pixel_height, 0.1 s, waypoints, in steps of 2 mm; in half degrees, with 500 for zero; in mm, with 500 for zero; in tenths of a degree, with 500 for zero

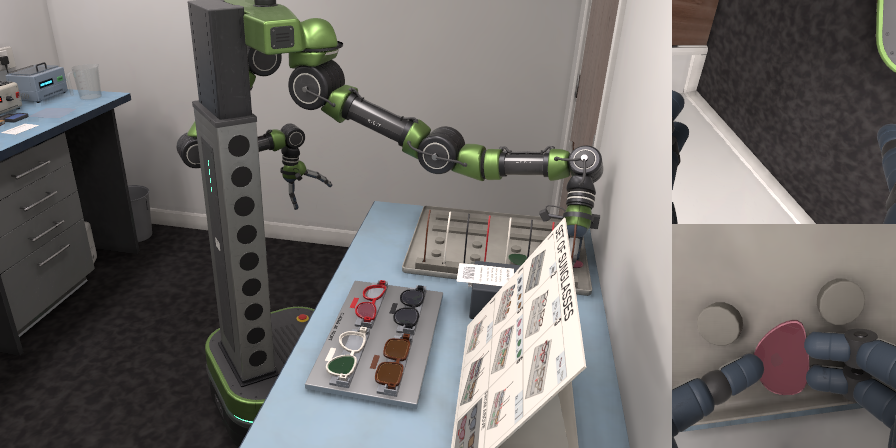R 543 747 1279, 0 100 0, 36 0 93, 25, tips 0 -21 129, 12 21 131, -12 21 130. L -104 909 2084, 53 84 8, -82 53 -19, 126, tips 0 75 145, 12 -74 147, -12 -74 147. Base. Camera 1652, -1 44 90, 100 2 0

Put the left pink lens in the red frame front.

R569261455500499500485t500503499i500497499m500497499 L311193372500500500500 B500500500
